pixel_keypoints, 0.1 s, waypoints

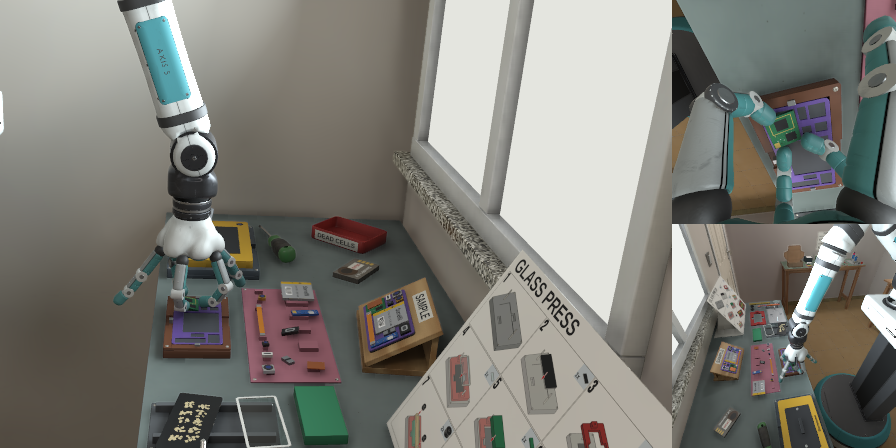R -238 126 1367, -9 94 33, 50 33 -80, 40, tips 0 -27 133, 104 -34 136, 16 22 132, -17 24 133, -103 -34 137. Camera 615, 9 -94 -33

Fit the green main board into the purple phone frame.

R354515500346609499358629501t500502499i500500500m500501500r501498499l495498495
